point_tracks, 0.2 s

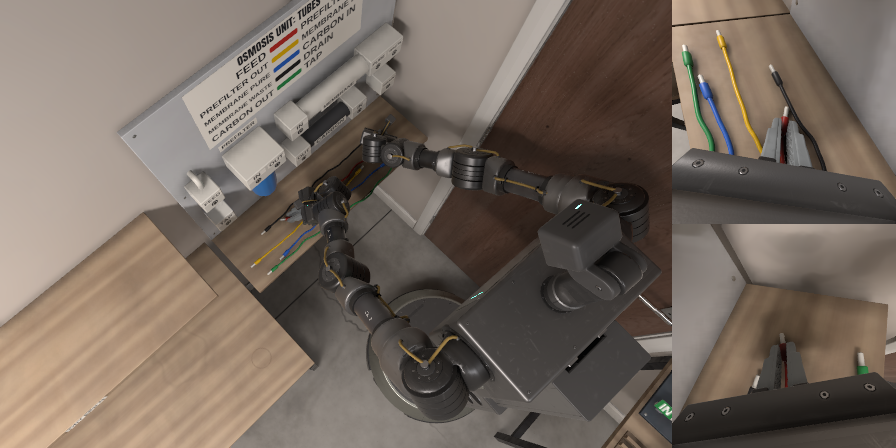R 157 -308 1621, 20 -39 90, 95 30 -8, 9. L -143 -23 1526, -68 33 65, -17 -94 30, 9. Base. Camera 2321, 1 -31 -95
0: (376.7, 141.0, 1.513)
1: (376.9, 131.5, 1.622)
2: (385.1, 134.0, 1.619)
10: (314.8, 202.4, 1.448)
11: (289.8, 211.7, 1.531)
12: (291.1, 220.2, 1.522)
base: (0.000, 0.000, 0.000)

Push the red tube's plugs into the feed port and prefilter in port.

0: (376.7, 141.0, 1.515)
1: (378.2, 132.1, 1.624)
2: (383.8, 133.7, 1.622)
10: (314.3, 202.6, 1.450)
11: (289.6, 213.1, 1.532)
12: (290.4, 219.1, 1.525)
